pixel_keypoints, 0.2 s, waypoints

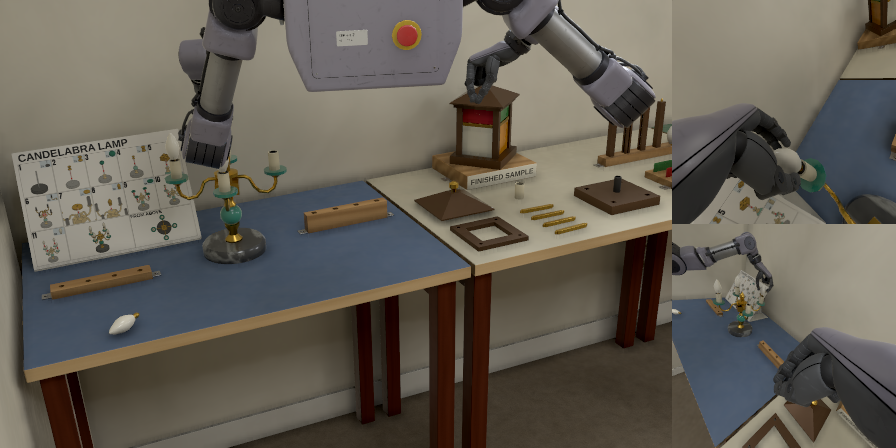R 323 -291 1769, -20 96 18, -76 -27 59, 0, tips 15 41 124, 21 52 125, 5 49 125, -12 41 60, -27 39 55. L -287 -253 1956, 5 92 40, -13 40 -91, 38, tips 15 -20 124, 23 -73 125, 5 -74 125, -11 -40 66, -27 -37 59. Base. Camera 831, -5 -92 -40

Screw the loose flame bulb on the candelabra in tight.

R651232500t501504499i500498499m500500499r500500500l500500500 L382281501387355502387347499t500500500i500499500m500500500r500500499l500500500
